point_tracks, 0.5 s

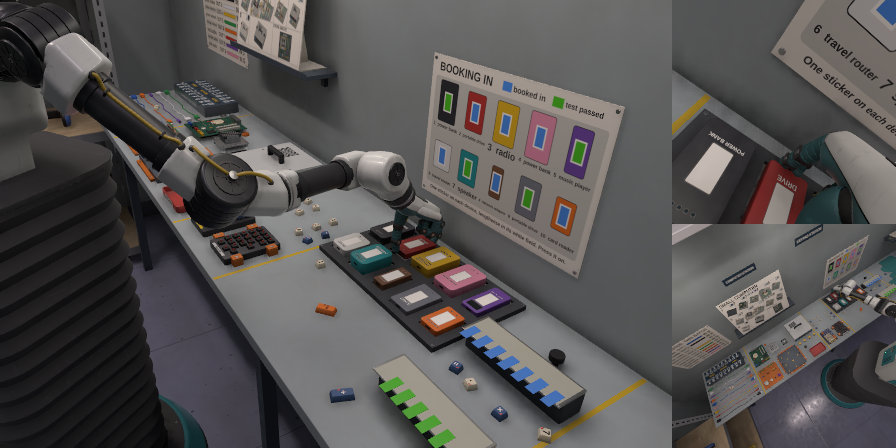R 167 39 1173, -2 86 51, 87 -24 43, 78, tips 15 1 125, 24 95 127, 6 94 126, -10 43 56, -22 42 51. Base. Camera 634, 1 -87 -49
0: (418.1, 191.4, 1.111)
1: (393.9, 246.9, 1.151)
2: (430.9, 235.3, 1.194)
3: (0.015, 0.001, 0.125)
4: (0.024, 0.095, 0.127)
5: (0.006, 0.094, 0.126)
6: (-0.010, 0.043, 0.056)
7: (-0.022, 0.042, 0.051)
base: (0.000, 0.000, 0.000)

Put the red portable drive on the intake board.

0: (418.1, 191.4, 1.111)
1: (392.6, 247.3, 1.150)
2: (432.2, 234.9, 1.195)
3: (0.015, -0.005, 0.125)
4: (0.024, 0.098, 0.126)
5: (0.007, 0.100, 0.126)
6: (-0.010, 0.043, 0.055)
